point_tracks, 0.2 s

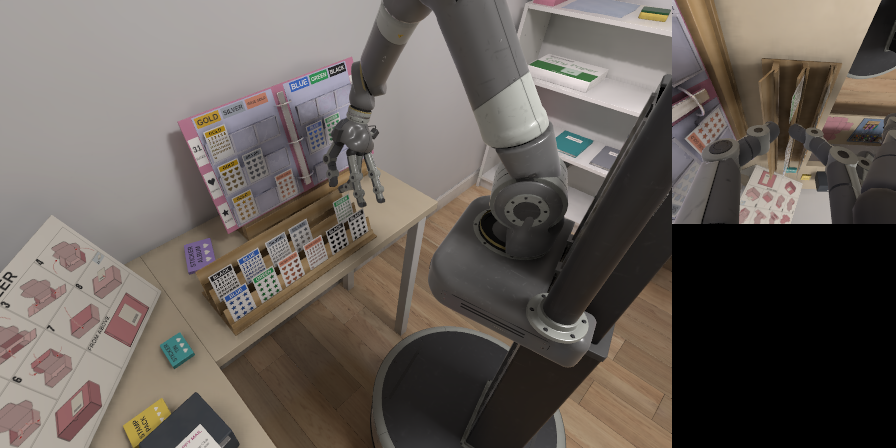R 8 -113 1055, -26 85 47, 67 50 -55, 12, tips 0 -18 176, 30 125 157, 0 17 178, -30 116 165. Base. Camera 1558, -3 -73 -68
0: (350.1, 139.7, 1.000)
1: (334.0, 178.9, 1.064)
2: (341.8, 184.2, 1.047)
3: (0.000, -0.018, 0.176)
4: (0.030, 0.125, 0.157)
5: (0.000, 0.017, 0.178)
6: (-0.030, 0.116, 0.165)
base: (0.000, 0.000, 0.000)

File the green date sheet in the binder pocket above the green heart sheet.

0: (350.6, 145.8, 1.010)
1: (334.7, 184.5, 1.074)
2: (342.6, 189.7, 1.056)
4: (0.030, 0.125, 0.156)
5: (0.000, 0.018, 0.178)
6: (-0.030, 0.122, 0.160)
